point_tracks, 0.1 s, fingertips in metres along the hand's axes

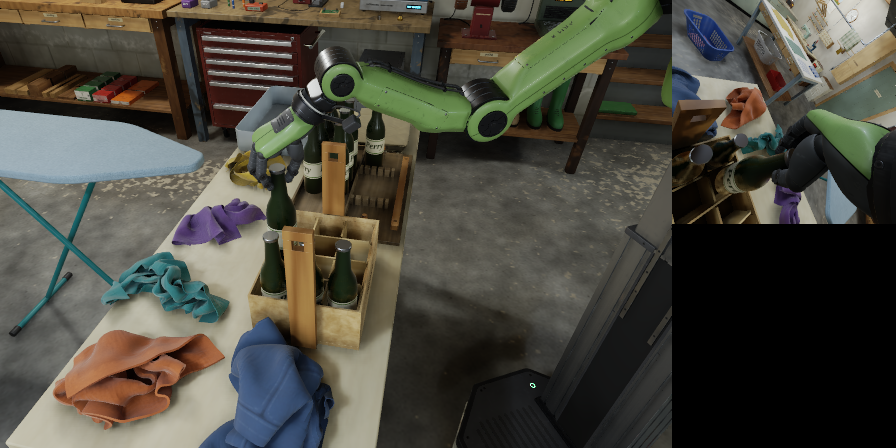R -107 -83 839, -9 62 78, -94 21 -28, 21, tips 15 27 124, 24 63 126, 7 63 125, -10 43 56. Base. Camera 773, 1 -79 -61
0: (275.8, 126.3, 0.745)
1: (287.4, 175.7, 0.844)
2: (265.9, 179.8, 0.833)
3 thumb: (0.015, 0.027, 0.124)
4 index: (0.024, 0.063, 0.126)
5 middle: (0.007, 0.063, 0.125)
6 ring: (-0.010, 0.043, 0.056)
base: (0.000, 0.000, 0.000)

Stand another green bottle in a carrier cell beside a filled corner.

0: (276.6, 129.4, 0.748)
1: (284.1, 179.0, 0.845)
2: (270.5, 181.6, 0.838)
3 thumb: (0.019, 0.058, 0.112)
4 index: (0.022, 0.045, 0.119)
5 middle: (0.006, 0.049, 0.119)
6 ring: (-0.010, 0.044, 0.056)
